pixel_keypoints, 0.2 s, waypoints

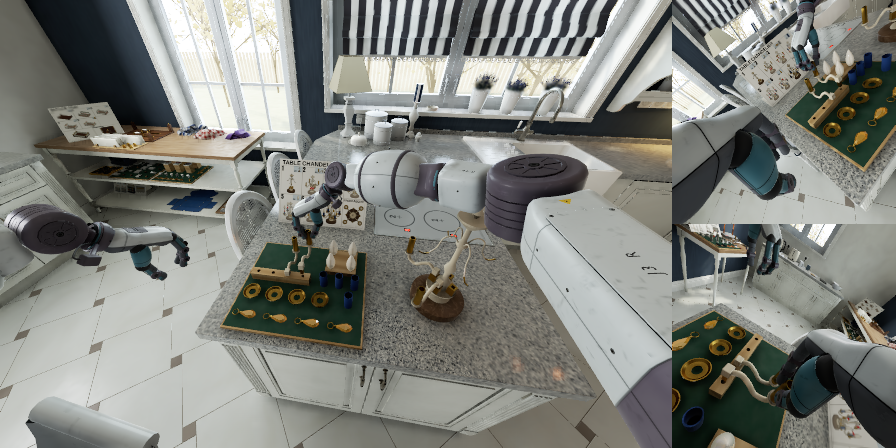R -100 35 811, -1 80 60, -99 -10 12, 10, tips 22 43 152, 30 72 154, 5 73 154. L -463 121 629, -1 77 63, -47 56 -69, 34, tips 21 -31 153, 30 -85 155, 6 -85 155. Base. Head 13 40. Camera 696, 0 -77 -64

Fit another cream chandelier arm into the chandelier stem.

R469471499475514500469512498t502520493i499487495m501493497 L313516499324575494345552504t500500500i500501500m500500500 B500500500 E499500
